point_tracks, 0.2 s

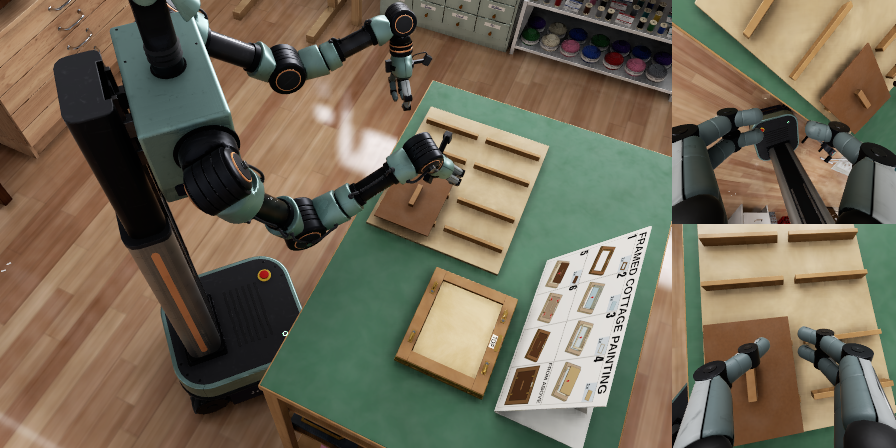R 276 -129 1560, 37 12 92, 85 37 -38, 31, tips 0 -25 145, 12 23 146, -12 23 147. L 181 -327 1675, 8 79 61, 17 59 -79, 41, tips 0 30 129, 12 -29 131, -12 -29 131. Base. Camera 2153, -2 -55 -84
0: (433.1, 162.9, 1.449)
1: (434.3, 169.2, 1.570)
2: (452.5, 176.0, 1.551)
3: (0.000, -0.025, 0.145)
4: (0.012, 0.023, 0.146)
5: (-0.012, 0.023, 0.147)
10: (400.3, 62.0, 1.603)
11: (404.0, 108.5, 1.651)
12: (398.2, 98.8, 1.700)
13: (0.000, 0.030, 0.129)
14: (0.012, -0.029, 0.131)
15: (-0.012, -0.029, 0.131)
base: (0.000, 0.000, 0.000)

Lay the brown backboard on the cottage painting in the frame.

0: (433.5, 162.6, 1.451)
1: (434.7, 169.0, 1.571)
2: (452.9, 175.8, 1.552)
5: (-0.012, 0.024, 0.147)
10: (400.7, 61.9, 1.604)
11: (404.4, 108.4, 1.653)
12: (398.6, 98.7, 1.701)
13: (0.000, 0.029, 0.129)
15: (-0.012, -0.028, 0.131)
base: (-0.009, -0.005, 0.013)
